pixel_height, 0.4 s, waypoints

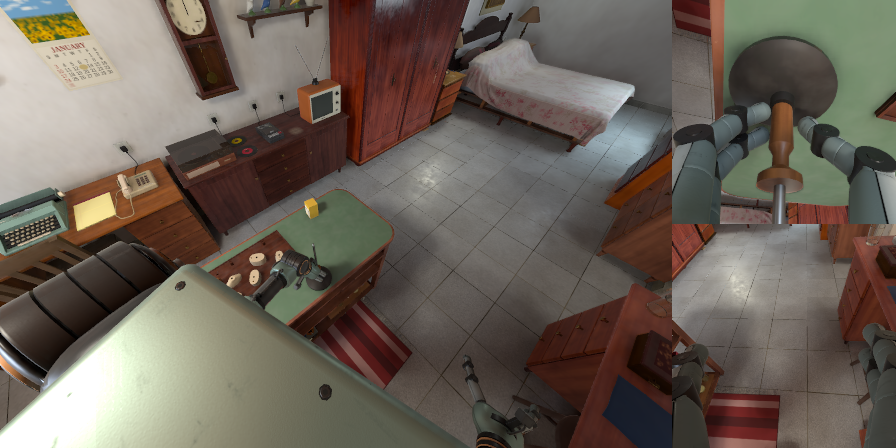R 376 663 29, 58 50 64, 73 3 -68, 126, tips 0 -75 146, 12 74 147, -12 74 147. L -89 848 416, 21 93 31, -82 0 58, 23, tips 0 21 146, 12 -19 147, -12 -20 147. Base. Head 30 52. Camera 907, -1 78 62, 100 1 0

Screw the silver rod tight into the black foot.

R497385244500500500500 L316272059500408500501t500500500i500499500m500500500 B500501500 E496500
